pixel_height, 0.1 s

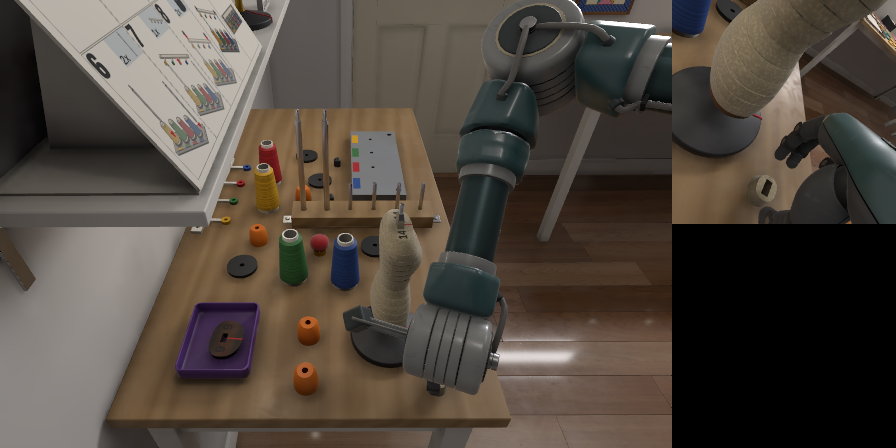R 144 543 340, 6 100 -1, 41 -2 91, 47, tips 15 15 124, 24 78 125, 6 78 125, -10 40 66, -21 39 60. Base. Camera 591, 0 63 77, 100 1 0

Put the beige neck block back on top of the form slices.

R438368042500500500500t500500500i500499500m500500500r500499499l500500499 B500500500
